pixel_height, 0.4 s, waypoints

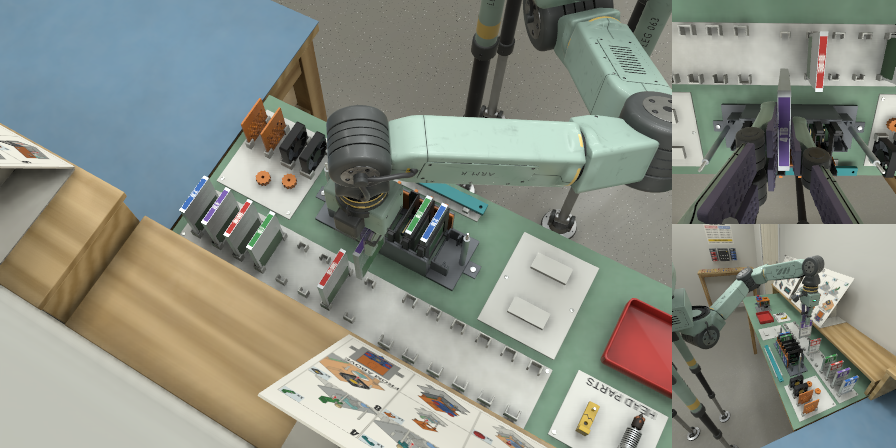R -37 945 383, 0 100 -1, -86 0 51, 9. Base. Camera 1146, -8 92 39, 100 9 0

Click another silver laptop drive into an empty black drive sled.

R397183221501501499491 B500500500
